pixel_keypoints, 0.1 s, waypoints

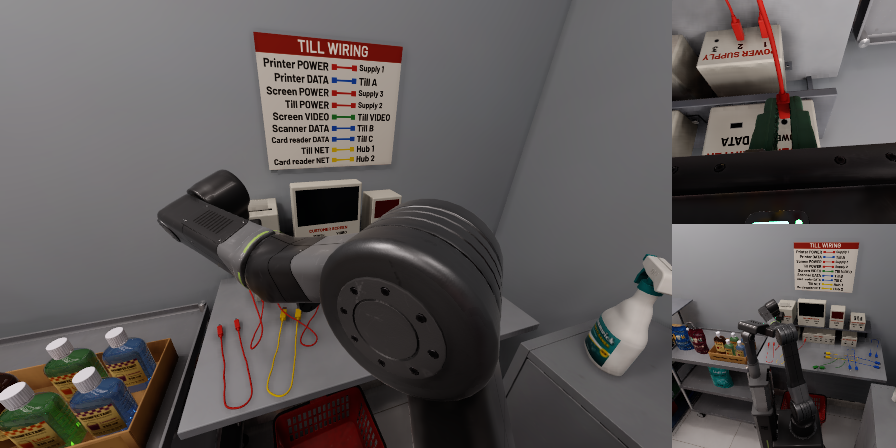R -236 81 579, -14 59 80, -96 11 -25, 11. Base. Head 60 24. Camera 1426, 0 -91 -41

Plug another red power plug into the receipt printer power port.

R398506501413545498404547502 B500500500 E499500
